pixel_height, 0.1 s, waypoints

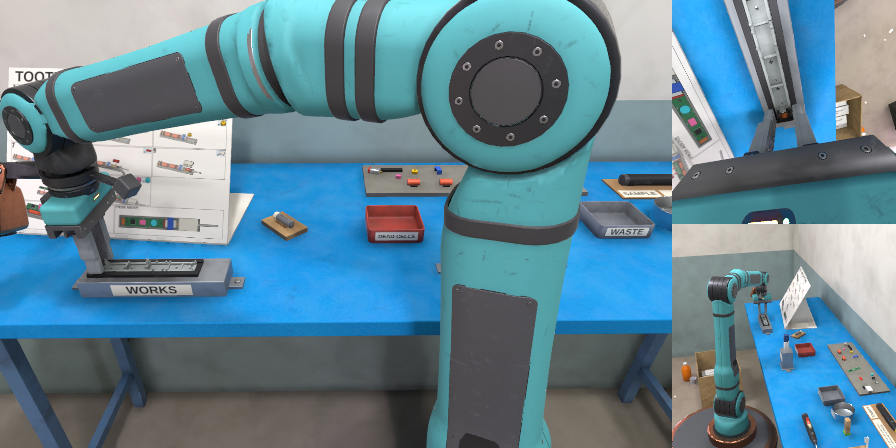R -358 409 562, 0 100 0, 1 0 -100, 25. Camera 460, 0 53 85, 100 0 0

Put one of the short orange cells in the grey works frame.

R098254059500501500500
